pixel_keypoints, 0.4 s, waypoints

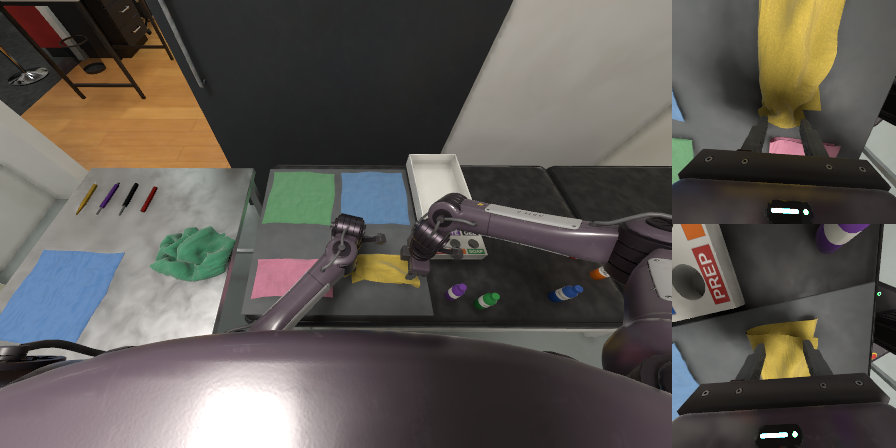R 228 134 752, 0 52 85, -13 85 -52, 54. L 33 122 761, 0 53 85, 0 85 -53, 46. Base. Camera 749, 0 -52 -85

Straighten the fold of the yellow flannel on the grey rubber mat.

R581542518570550515571582516 L510533519509574517509545516 B500500500
